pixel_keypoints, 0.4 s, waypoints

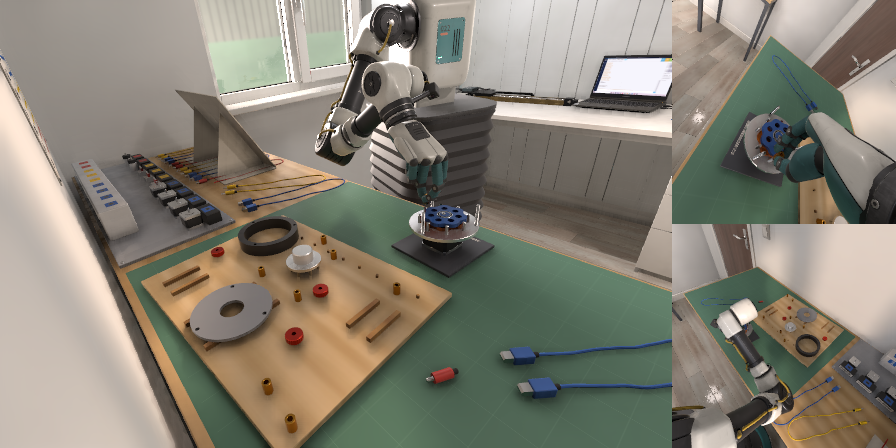R 173 -59 662, 9 87 48, 48 38 -79, 3, tips 16 38 124, 24 57 126, 7 56 125, -10 43 56, -22 42 51. Base. Camera 387, -9 -87 -48

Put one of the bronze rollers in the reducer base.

R589367508584456505590460512t501507498i499496498m500497499r500500500l500500500 B499500500
